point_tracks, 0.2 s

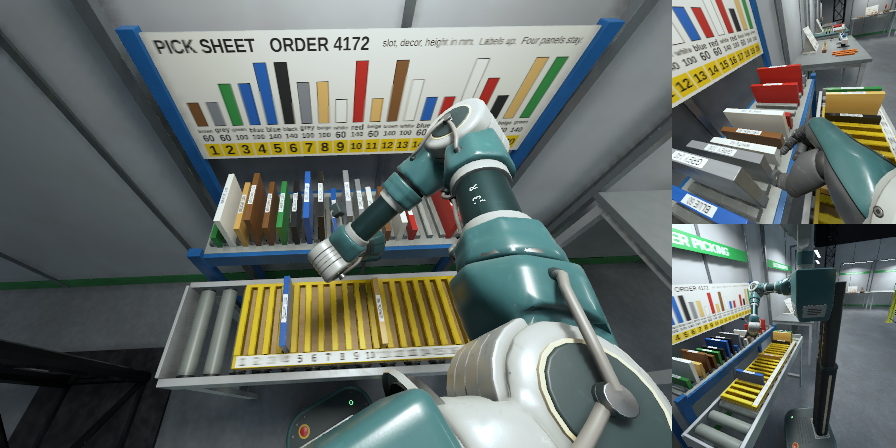R 84 26 699, -4 -16 99, 100 -3 3, 14, tips 15 26 124, 15 68 126, 6 44 74, -10 40 66, -21 39 59. Base. Head -26 52. Camera 1579, 0 -61 -79
0: (372.2, 241.8, 0.581)
1: (358.3, 232.2, 0.699)
2: (370.3, 231.8, 0.700)
3: (0.015, 0.026, 0.124)
4: (0.015, 0.068, 0.126)
5: (0.006, 0.044, 0.074)
6: (-0.010, 0.040, 0.066)
7: (-0.021, 0.039, 0.059)
base: (0.000, 0.000, 0.000)
head: (-0.455, 0.909)

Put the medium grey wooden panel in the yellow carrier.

0: (371.3, 238.1, 0.597)
1: (358.0, 228.6, 0.715)
2: (369.5, 228.2, 0.716)
4: (0.014, 0.067, 0.126)
5: (0.006, 0.043, 0.074)
6: (-0.010, 0.041, 0.065)
head: (-0.452, 0.907)
